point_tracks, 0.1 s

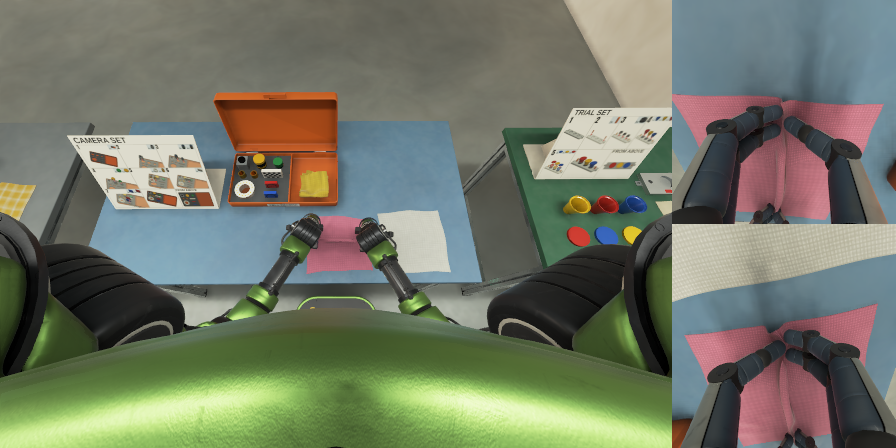R 111 73 979, 0 41 91, -6 91 -41, 0, tips 0 -7 142, 12 8 144, -12 8 144. L -86 59 983, 0 41 91, 7 -91 41, 2, tips 0 9 142, 12 -10 145, -12 -10 145. Base. Head 0 69. Camera 953, 0 -36 -93
0: (367.6, 229.8, 0.870)
1: (363.9, 239.5, 0.983)
2: (363.8, 244.4, 0.975)
3: (0.000, -0.007, 0.142)
4: (0.012, 0.008, 0.144)
5: (-0.012, 0.008, 0.144)
10: (310.0, 225.8, 0.874)
11: (313.0, 235.8, 0.988)
12: (312.4, 241.1, 0.979)
13: (0.000, 0.009, 0.142)
14: (0.012, -0.010, 0.145)
15: (-0.012, -0.010, 0.145)
base: (0.000, 0.000, 0.000)
head: (0.000, 1.199)

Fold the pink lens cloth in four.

0: (367.5, 229.3, 0.871)
1: (363.8, 239.5, 0.984)
2: (363.8, 244.4, 0.976)
3: (0.000, -0.004, 0.141)
4: (0.012, 0.004, 0.143)
5: (-0.012, 0.004, 0.143)
10: (310.0, 225.4, 0.875)
11: (313.0, 236.0, 0.988)
12: (312.5, 240.8, 0.979)
13: (0.000, 0.002, 0.140)
14: (0.012, -0.004, 0.143)
15: (-0.012, -0.005, 0.143)
head: (0.000, 1.197)
